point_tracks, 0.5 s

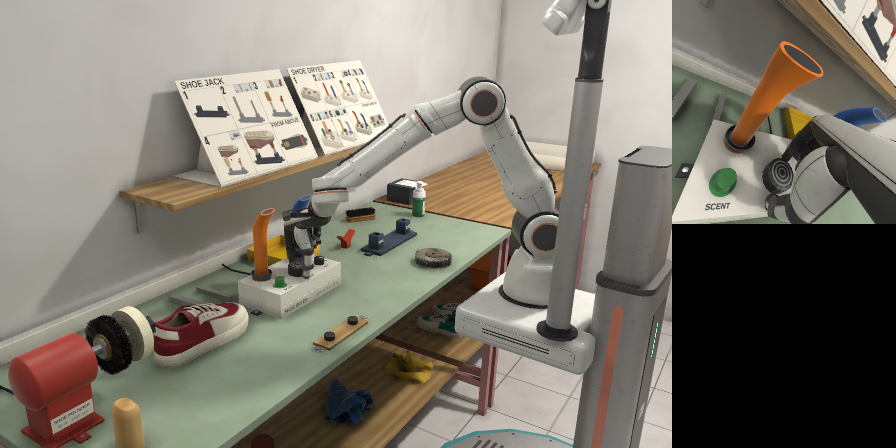R -102 115 1729, -3 93 37, -47 -34 82, 40, tips 21 24 176, 21 108 178, 9 62 102, -14 57 88, -31 56 80. Base. Camera 762, 0 -95 -32
0: (298.3, 224.2, 1.685)
1: (302.7, 268.9, 1.705)
2: (293.5, 260.4, 1.754)
3: (0.021, 0.024, 0.176)
4: (0.021, 0.108, 0.178)
5: (0.009, 0.062, 0.102)
6: (-0.014, 0.057, 0.088)
7: (-0.031, 0.056, 0.080)
base: (0.000, 0.000, 0.000)

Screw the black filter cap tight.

0: (296.2, 225.6, 1.677)
1: (304.1, 266.7, 1.718)
2: (292.0, 262.7, 1.739)
3: (0.021, 0.038, 0.176)
4: (0.021, 0.098, 0.178)
5: (0.009, 0.062, 0.105)
6: (-0.014, 0.057, 0.094)
7: (-0.030, 0.056, 0.084)
